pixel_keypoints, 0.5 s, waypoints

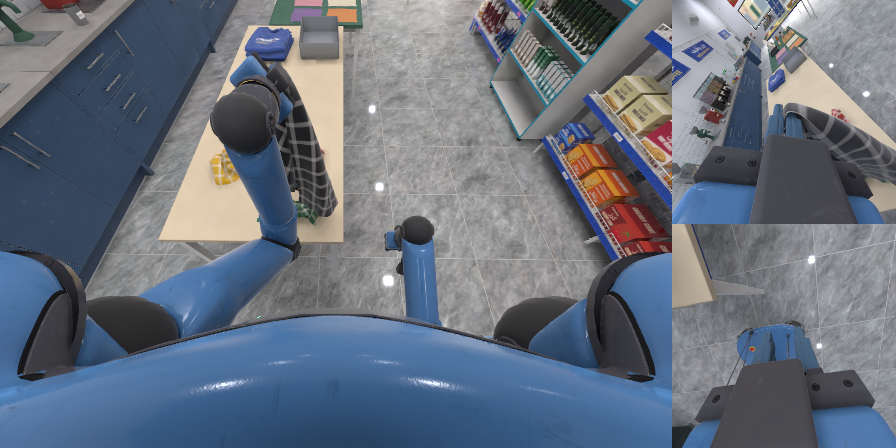R 196 77 761, 0 27 96, 100 1 0, 30. L -121 -299 449, 1 -74 67, 58 55 60, 6. Base. Head 0 62. Camera 850, 0 -47 -88

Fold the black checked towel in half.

R567522500549532500564532500 L424309500442284496434269504 B493481500
